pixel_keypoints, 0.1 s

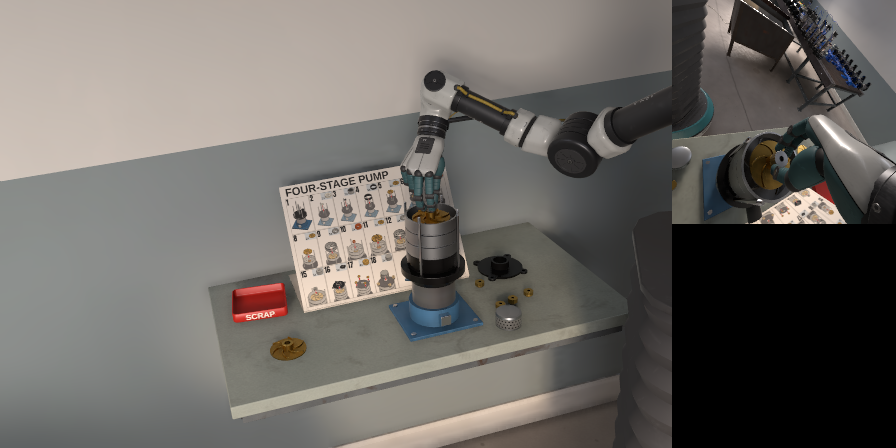R 198 -45 1459, 9 90 42, -46 41 -79, 18, tips 17 29 124, 24 62 125, 6 63 125, -10 43 56, -22 41 51. Base. Camera 880, -9 -90 -43

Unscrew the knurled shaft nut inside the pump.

R591386500599461500586472500t500496500i500505500m500505500r500499500l500500500 B500500500
